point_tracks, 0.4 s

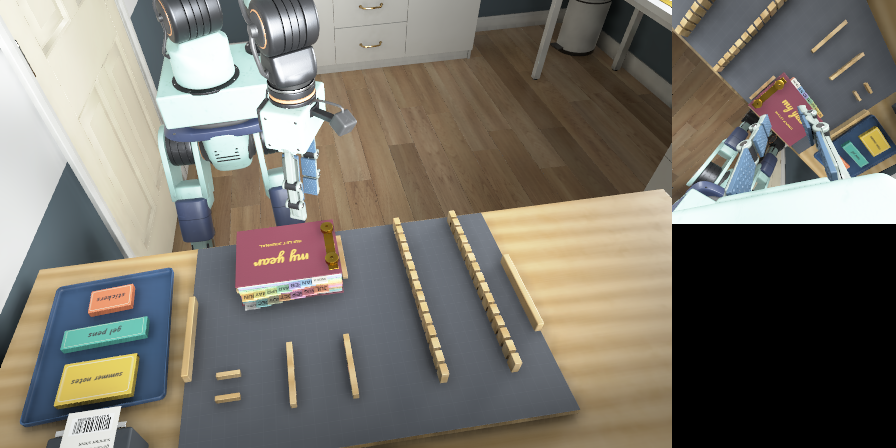R -51 -47 752, 4 69 72, -30 70 -65, 50. Base. Camera 745, -5 -69 -72
0: (296.2, 133.1, 0.665)
1: (310.6, 180.5, 0.775)
2: (295.9, 208.8, 0.729)
base: (0.000, 0.000, 0.000)

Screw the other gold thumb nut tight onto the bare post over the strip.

done
